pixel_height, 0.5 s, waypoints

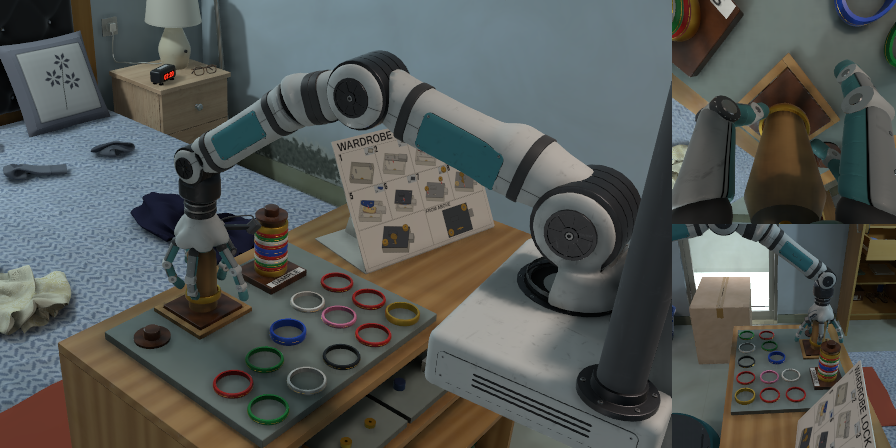R -215 820 1295, 0 100 0, -72 0 -70, 69, tips 0 -42 146, 89 -29 145, 25 35 146, -25 34 146, -89 -29 145. Base. Camera 908, 2 47 88, 100 -5 0

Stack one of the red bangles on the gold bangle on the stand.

R202247169500503500524t500488500i520493488m508509500r494510500l480493488 B500500500
